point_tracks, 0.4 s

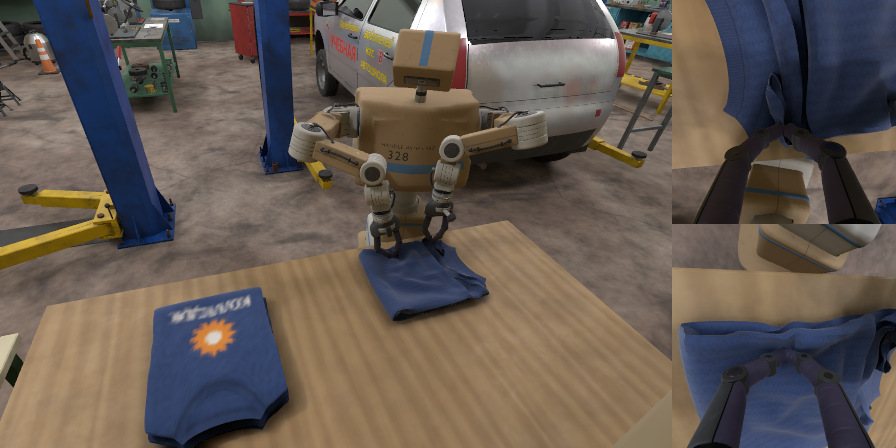R 174 95 1179, 24 77 59, 94 -34 6, 0, tips 0 -5 146, 0 5 148. L 317 46 1221, -4 84 54, -96 11 -25, 0, tips 0 7 148, 0 -8 148. Base. Camera 1574, 2 -81 -59
0: (383.6, 223.8, 1.109)
1: (386.9, 254.1, 1.179)
2: (392.8, 251.9, 1.180)
3: (0.000, -0.005, 0.146)
4: (0.000, 0.005, 0.148)
10: (438.6, 205.4, 1.157)
11: (428.9, 237.5, 1.219)
12: (434.4, 236.8, 1.224)
13: (0.000, 0.007, 0.148)
14: (0.000, -0.008, 0.148)
base: (0.000, 0.000, 0.000)

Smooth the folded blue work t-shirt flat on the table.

0: (383.6, 223.8, 1.109)
1: (387.0, 254.2, 1.179)
2: (392.8, 252.0, 1.180)
3: (0.000, 0.024, 0.127)
4: (0.000, -0.039, 0.113)
10: (443.6, 204.7, 1.162)
11: (430.2, 236.8, 1.219)
12: (435.5, 236.6, 1.225)
13: (0.000, -0.025, 0.126)
14: (0.000, 0.037, 0.114)
